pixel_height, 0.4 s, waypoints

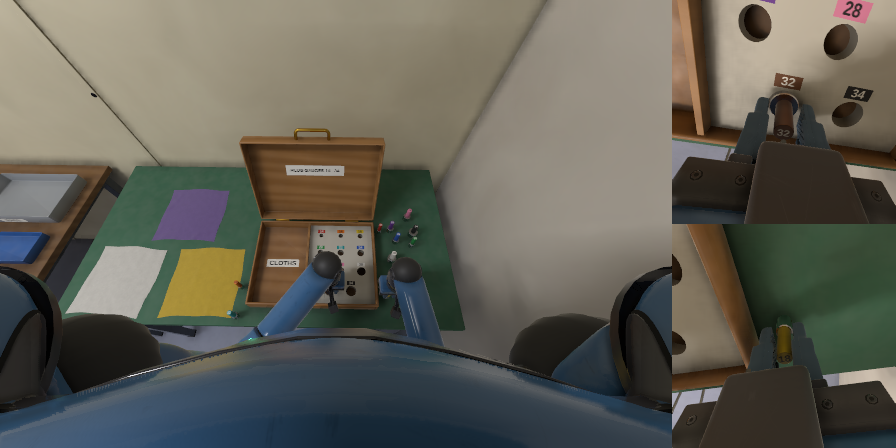R 179 828 205, 0 100 0, 100 0 0, 19. L -22 820 217, 0 100 0, 100 0 -1, 32. Base. Head 0 60. Camera 874, 0 87 50, 100 0 0

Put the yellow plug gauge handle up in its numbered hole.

R388292049500500500481 L328288057500500500500 B500500500
